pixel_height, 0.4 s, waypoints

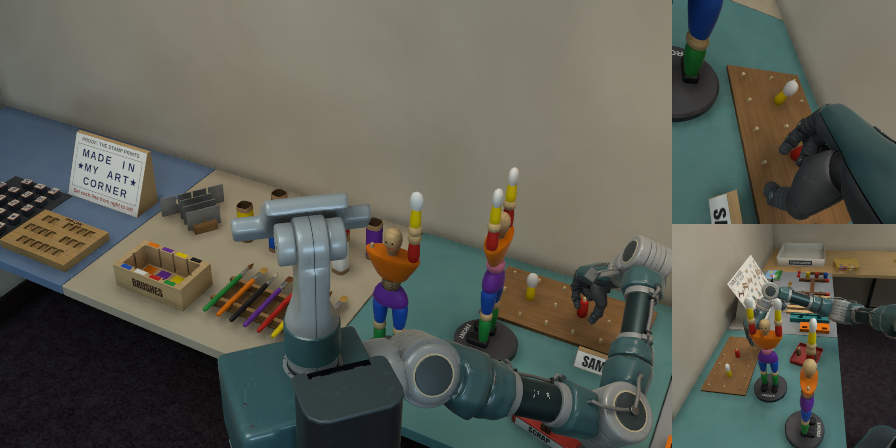R 495 1085 1270, -3 100 -2, -35 0 94, 20, tips 15 22 124, 15 72 126, 7 43 74, -10 41 66, -21 39 59. Base. Camera 1187, 0 57 82, 100 1 0

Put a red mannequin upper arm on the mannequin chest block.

R585287083500518499501t500500500i500500500m500500500r500500500l500500500 B500500500
